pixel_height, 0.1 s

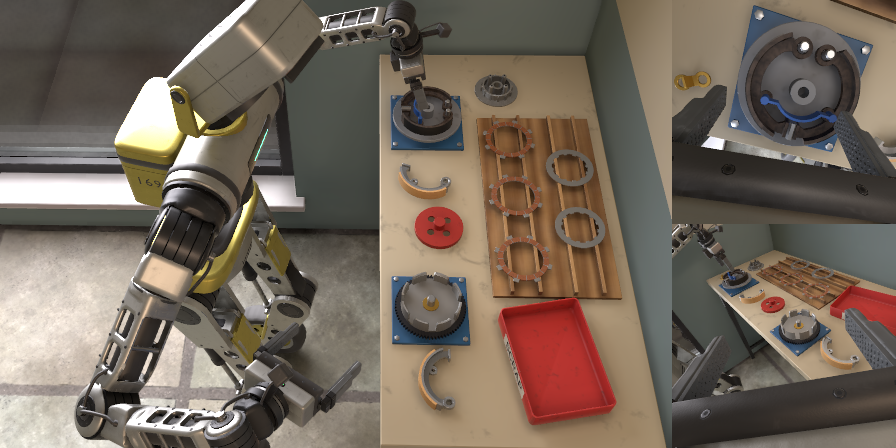R -44 1123 537, 58 28 77, 81 -7 -59, 110. L 168 1330 1297, 28 96 2, 3 1 -100, 104. Base. Camera 1435, -2 82 57, 100 2 0

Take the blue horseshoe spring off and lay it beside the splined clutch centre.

R321349311 L421092100499506504500 B500500500
